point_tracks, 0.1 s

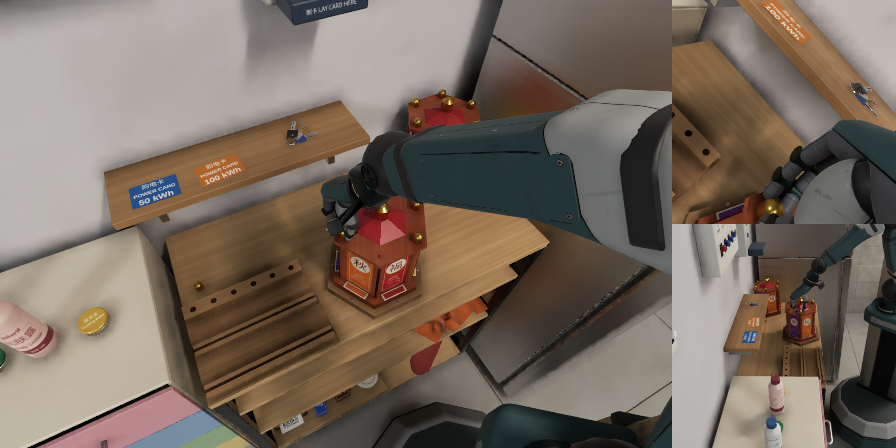R 14 10 660, 8 68 73, -52 -59 61, 9, tips 15 33 124, 24 59 125, 6 57 125. Base. Camera 730, -1 -60 -80
0: (337.4, 175.4, 0.572)
1: (347.4, 233.8, 0.651)
2: (338.3, 223.6, 0.669)
3: (0.015, 0.033, 0.124)
4: (0.024, 0.059, 0.125)
5: (0.006, 0.057, 0.125)
base: (0.000, 0.000, 0.000)

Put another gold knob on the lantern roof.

0: (337.6, 176.7, 0.575)
1: (345.9, 233.2, 0.656)
2: (339.7, 226.2, 0.668)
3: (0.015, 0.047, 0.120)
4: (0.022, 0.052, 0.123)
5: (0.005, 0.049, 0.122)
